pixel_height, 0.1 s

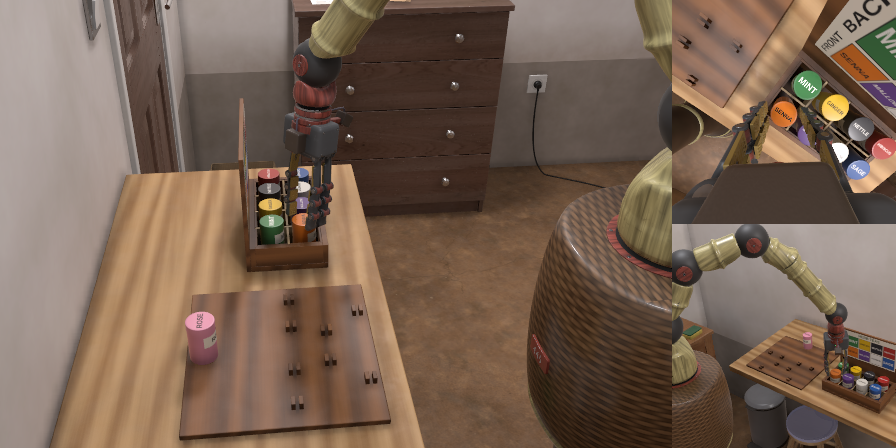R -57 706 1143, -10 99 -9, -72 -1 69, 52. Base. Camera 809, 0 54 84, 100 0 0

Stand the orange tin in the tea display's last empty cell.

R307190143500500500518 B500500500
